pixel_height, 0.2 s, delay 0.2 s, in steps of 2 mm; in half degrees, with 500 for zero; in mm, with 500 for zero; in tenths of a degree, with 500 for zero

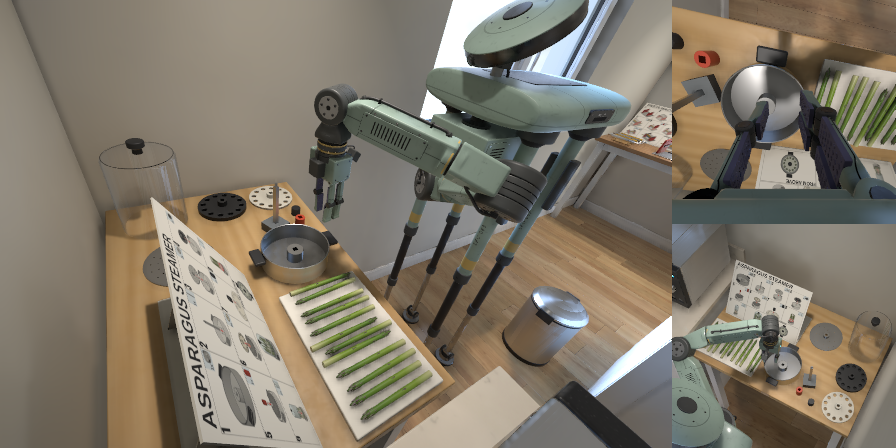R 24 406 616, 1 100 0, 66 0 -76, 36. Base. Camera 1423, 7 59 81, 99 -12 0

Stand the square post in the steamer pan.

R289183514500483501499 B500500500
